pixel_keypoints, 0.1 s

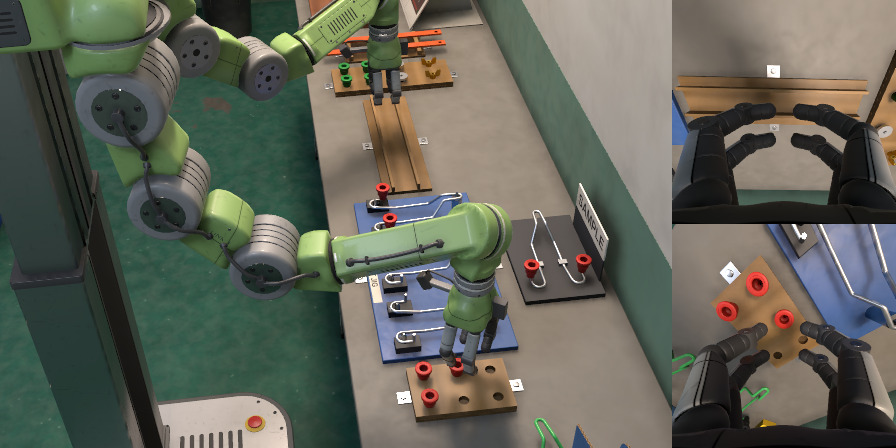R 209 201 1452, 4 76 65, 49 -58 65, 35, tips 18 -26 147, 18 26 146, -18 26 147, -18 -26 147. L 103 -268 1961, 4 76 65, -10 -64 76, 16, tips 19 16 130, 18 -16 131, -18 -16 131, -18 16 131. Base. Camera 1179, -4 -76 -65

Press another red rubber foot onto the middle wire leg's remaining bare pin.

R635609501623708500638670502t500500500i500500500m500500500r500500500 L546237500t500501500i500500500m500500500r500500500 B500500500
